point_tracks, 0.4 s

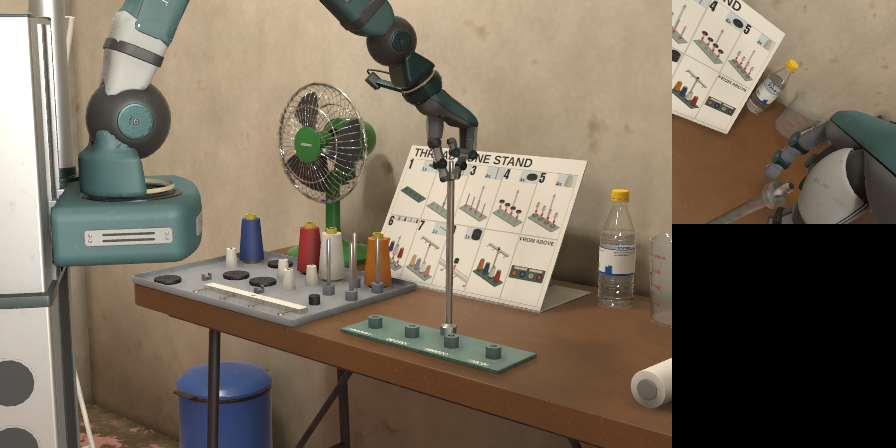R 185 -84 1569, 0 98 19, 93 -7 36, 9, tips 3 30 125, 27 64 126, 7 44 70. Base. Camera 1233, 0 -98 -19
0: (451.3, 95.6, 1.547)
1: (442.0, 171.3, 1.564)
2: (457.9, 170.4, 1.575)
3: (0.003, 0.030, 0.125)
4: (0.027, 0.064, 0.126)
5: (0.007, 0.044, 0.070)
base: (0.000, 0.000, 0.000)

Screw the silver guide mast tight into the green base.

0: (451.5, 95.3, 1.547)
1: (444.6, 170.9, 1.566)
2: (455.6, 170.3, 1.573)
3: (0.014, 0.051, 0.122)
4: (0.022, 0.043, 0.120)
